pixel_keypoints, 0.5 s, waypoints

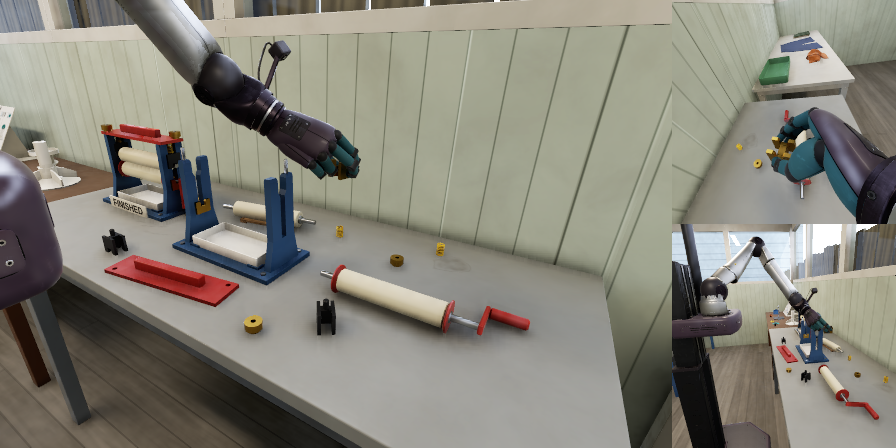R 11 -101 618, 48 45 76, 72 29 -63, 24, tips 15 27 124, 23 66 126, 7 66 125, -10 43 56, -22 42 51. Base. Camera 397, 2 -92 -40

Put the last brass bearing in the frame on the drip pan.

R407316564439382558451384581t502525492i498487496m499489496r500500500l500500500 B500500500
